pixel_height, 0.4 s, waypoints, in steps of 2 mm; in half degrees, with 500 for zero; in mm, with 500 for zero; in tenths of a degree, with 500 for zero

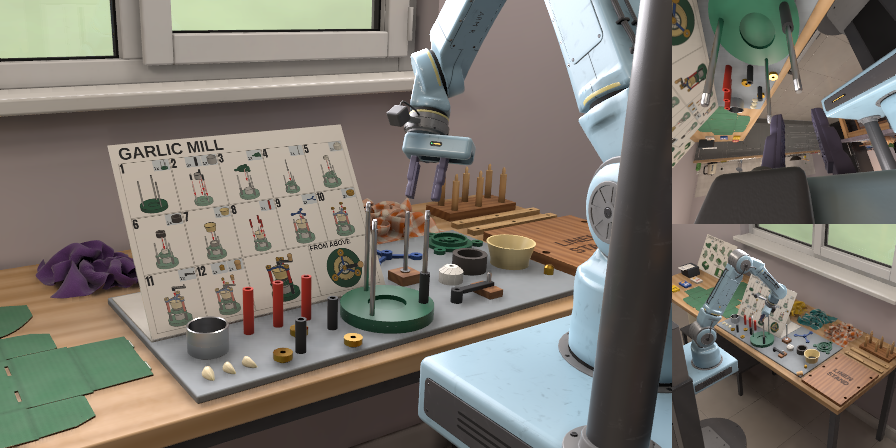R 124 277 1106, -19 87 -45, 92 1 -38, 28. Base. Camera 1252, 0 29 96, 100 -1 0

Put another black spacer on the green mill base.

R362199484499450500500 B500500500
